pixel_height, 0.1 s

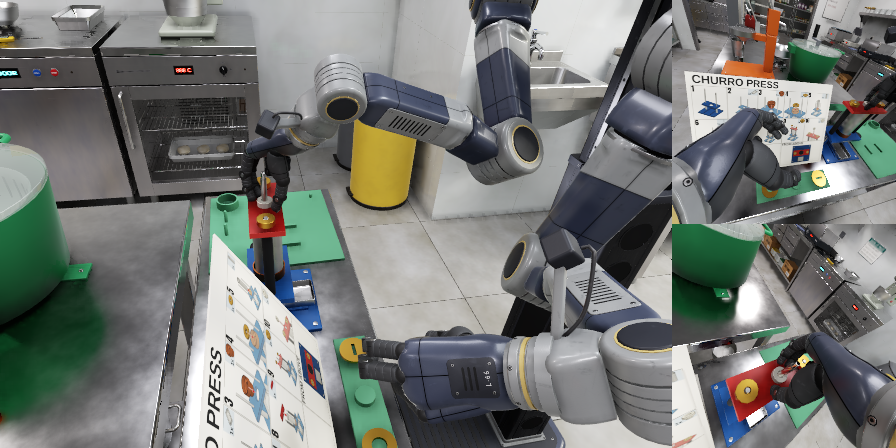R -103 391 608, -9 99 -8, -77 -2 64, 34, tips 15 22 125, 24 71 126, 6 72 125, -10 40 61, -22 39 56. L 91 392 315, -20 67 72, 96 0 27, 59, tips 15 -9 124, 23 -84 125, 6 -84 125, -10 -41 66, -21 -39 60. Base. Camera 643, 2 59 81, 100 -4 0

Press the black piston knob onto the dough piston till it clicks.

R265197252500500500499t500500500i500501500m500499500r500500504l500500504 L402343251500500500499t500501500i500500500m500499500r500500500l500500500 B500500500
